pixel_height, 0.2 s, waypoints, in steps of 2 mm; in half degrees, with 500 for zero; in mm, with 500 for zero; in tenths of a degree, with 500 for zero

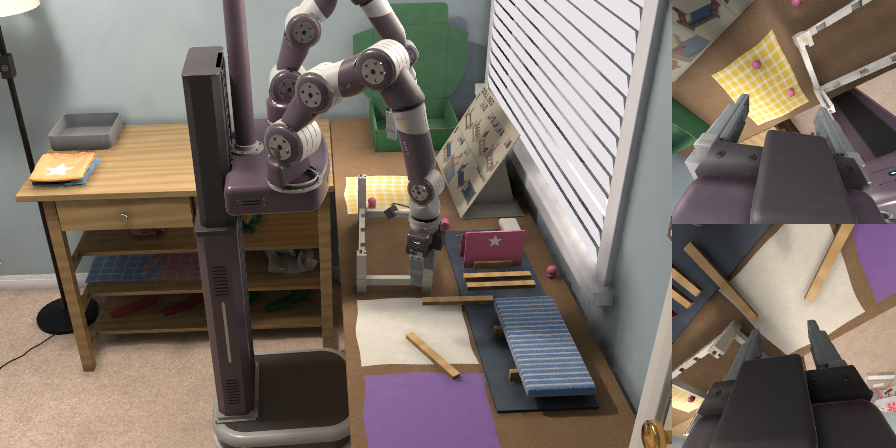R 179 966 1438, 0 100 1, -45 1 -89, 65. L 174 853 2001, -1 100 -1, -65 -1 -76, 94. Base. Camera 1876, -1 50 86, 100 2 0

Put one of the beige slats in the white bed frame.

R423281450499512500497 L400127510500516500500
